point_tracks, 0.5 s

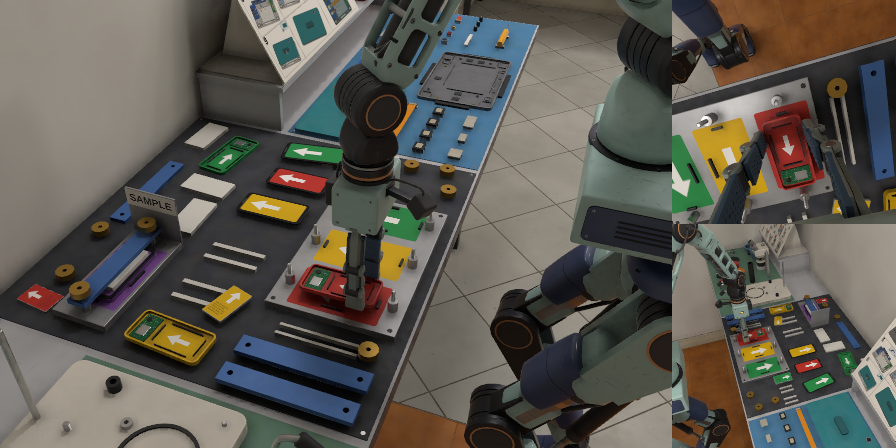R 38 79 945, 0 79 61, -37 57 -73, 53. Base. Camera 1477, 0 -79 -62
0: (365.0, 211.0, 0.871)
1: (371.1, 263.8, 0.971)
2: (353.4, 296.6, 0.918)
base: (0.000, 0.000, 0.000)

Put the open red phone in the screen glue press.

0: (363.6, 216.4, 0.873)
1: (368.6, 270.2, 0.971)
2: (353.0, 299.3, 0.924)
